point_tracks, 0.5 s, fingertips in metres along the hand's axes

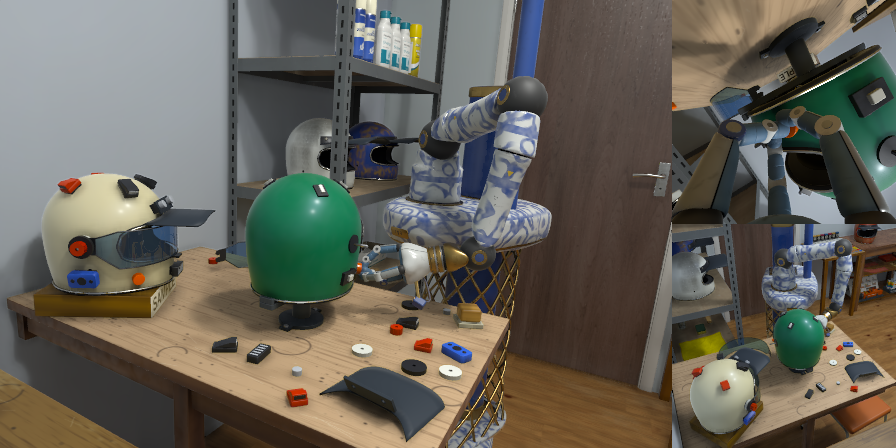R 59 103 1048, -97 16 21, -26 -72 -64, 2, tips 0 -2 136, 10 -7 141, -10 -8 141. Base. Camera 429, 5 -98 -21
0: (414.9, 261.2, 1.024)
1: (362.4, 272.1, 1.056)
2: (360.2, 265.6, 1.041)
3 thumb: (0.000, -0.002, 0.136)
4 index: (0.010, -0.007, 0.141)
5 middle: (-0.010, -0.008, 0.141)
base: (0.000, 0.000, 0.000)

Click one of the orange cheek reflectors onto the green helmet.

0: (412.7, 259.8, 1.021)
1: (360.9, 273.3, 1.059)
2: (356.7, 260.4, 1.031)
3 thumb: (0.000, 0.007, 0.133)
4 index: (-0.018, -0.013, 0.121)
5 middle: (0.018, -0.012, 0.121)
